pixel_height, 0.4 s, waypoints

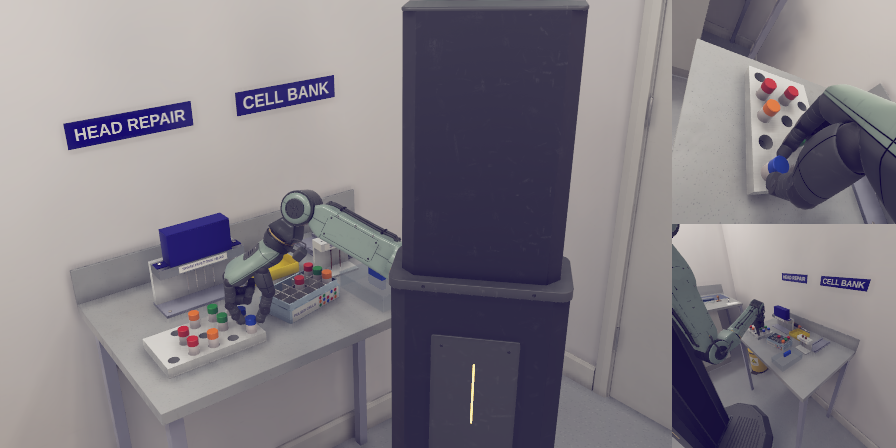R -207 761 1282, 0 100 0, -100 0 -9, 8, tips 20 37 148, 21 75 150, 8 53 88, -14 49 78. Base. Camera 821, -1 40 92, 100 4 0

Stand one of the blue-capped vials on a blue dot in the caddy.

R248302092500500500492t501509498i501491498m500500494r500500495 B500500500
